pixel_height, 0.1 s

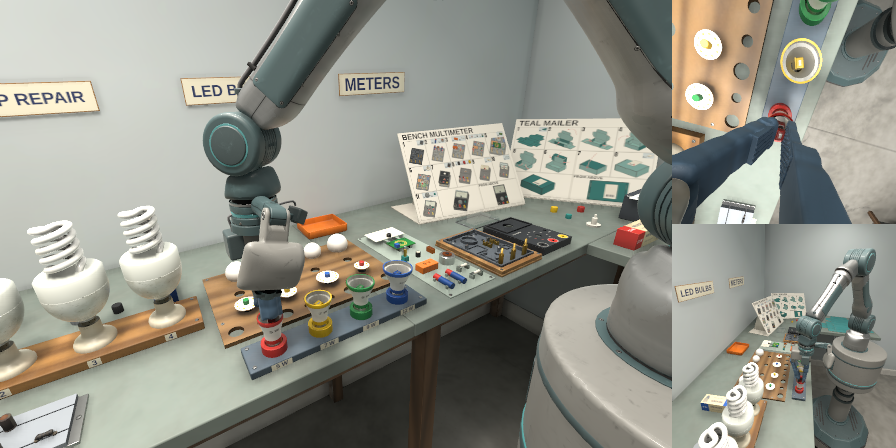R -118 297 415, 0 100 -2, 49 -2 -87, 10. Base. Camera 385, -2 37 93, 100 6 0

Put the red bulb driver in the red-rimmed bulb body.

R269310082500500500499 B500500500
